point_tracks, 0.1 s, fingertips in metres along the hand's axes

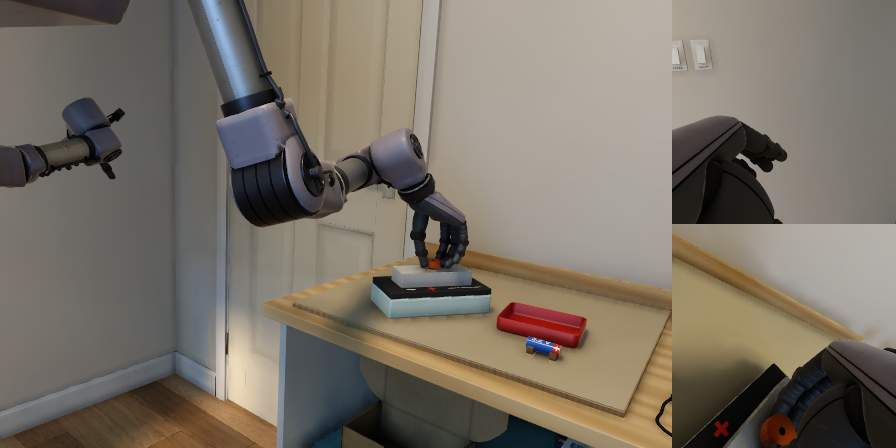R 179 66 987, -5 98 18, 88 -4 47, 20, tips 14 29 124, 22 65 125, 5 65 125, -12 62 122, -31 62 109. L -594 -140 1306, 5 65 76, 85 37 -37, 96, tips 15 12 123, 26 -105 124, 5 -106 125, -16 -106 122, -40 -102 103. Base. Camera 1151, 5 -98 -20
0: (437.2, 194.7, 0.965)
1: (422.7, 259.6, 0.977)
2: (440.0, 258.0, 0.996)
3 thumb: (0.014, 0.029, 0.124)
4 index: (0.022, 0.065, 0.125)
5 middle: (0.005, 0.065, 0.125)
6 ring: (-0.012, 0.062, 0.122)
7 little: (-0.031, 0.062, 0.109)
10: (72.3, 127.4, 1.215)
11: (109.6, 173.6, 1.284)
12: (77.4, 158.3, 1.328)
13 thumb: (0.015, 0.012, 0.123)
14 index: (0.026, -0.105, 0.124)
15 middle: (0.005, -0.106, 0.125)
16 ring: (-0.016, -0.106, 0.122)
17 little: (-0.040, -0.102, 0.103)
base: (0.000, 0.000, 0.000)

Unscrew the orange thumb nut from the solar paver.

0: (437.8, 194.7, 0.965)
1: (429.5, 259.9, 0.978)
2: (434.8, 257.3, 0.999)
3 thumb: (0.020, 0.061, 0.110)
4 index: (0.021, 0.049, 0.119)
5 middle: (0.005, 0.057, 0.122)
10: (72.8, 127.4, 1.215)
11: (110.1, 173.5, 1.285)
12: (77.9, 158.2, 1.328)
